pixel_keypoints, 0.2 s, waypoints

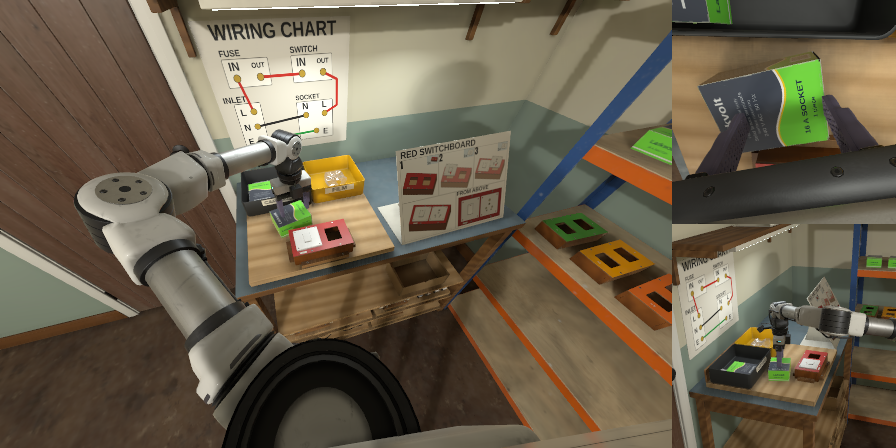R -137 -51 739, -4 68 73, 86 -35 37, 75. Base. Camera 601, 0 -68 -74

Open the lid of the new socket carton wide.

R454430499442483495472468501 B500500500
